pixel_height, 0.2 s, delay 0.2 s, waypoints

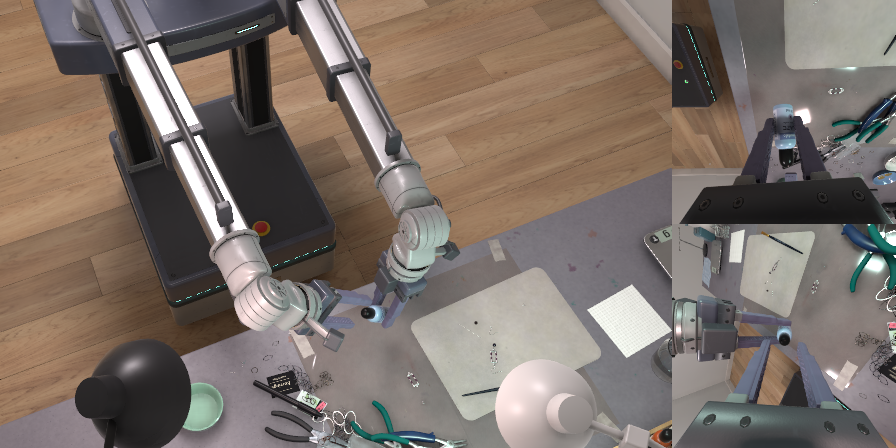R 63 1186 596, 59 74 32, -56 66 -50, 39. L 112 1241 623, -19 98 -11, 49 0 -87, 28. Camera 1327, 2 84 54, 100 -3 0

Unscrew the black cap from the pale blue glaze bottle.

R365308129493496507497 L383310091495500508495
